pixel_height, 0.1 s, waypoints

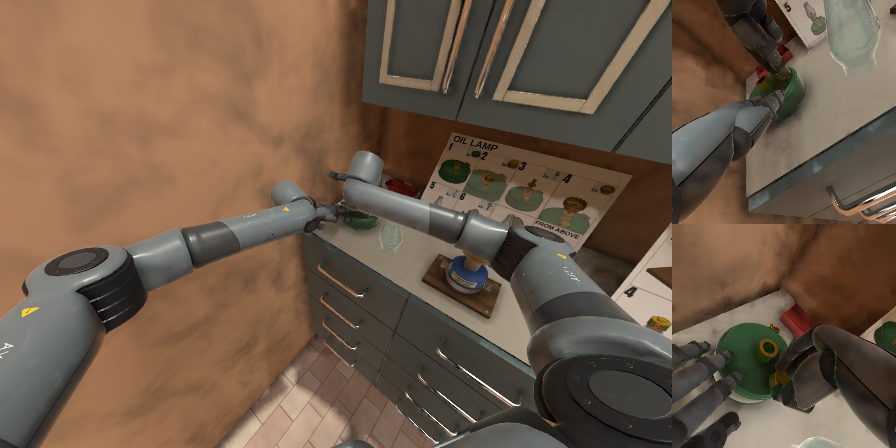R 104 453 593, 0 100 1, 49 -1 87, 18, tips 17 30 123, 25 65 124, 6 65 124, -14 43 56. L -26 503 534, 4 100 5, -62 6 -78, 30, tips 58 -103 74, 33 -143 96, 6 -156 97, -22 -144 97. Base. Head -16 41. Camera 532, 0 66 75, 100 0 0

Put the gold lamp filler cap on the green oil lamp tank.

R367210073501499500484t504523492i499487496m500489495r500500500 L326235015498500501498t500500500i500501501m500504504r500500499 B501500500
